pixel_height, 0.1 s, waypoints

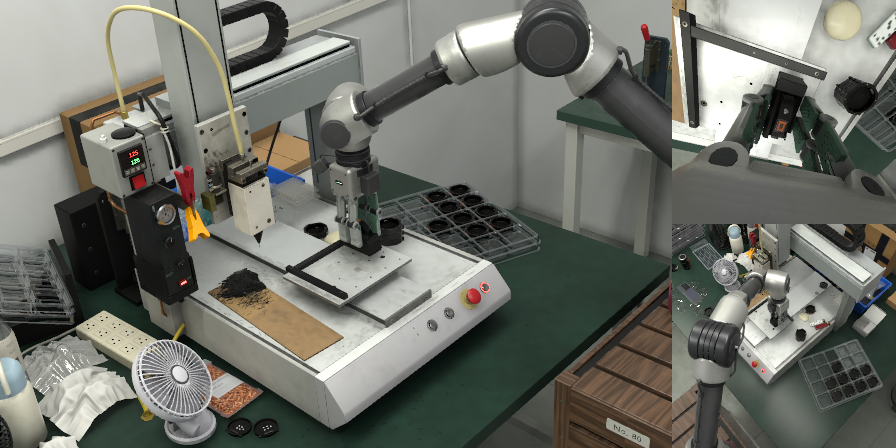R -34 837 1455, 0 100 0, 71 0 71, 37. Camera 1043, -5 49 87, 100 9 0

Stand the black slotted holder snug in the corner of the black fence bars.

R330246206500501500463
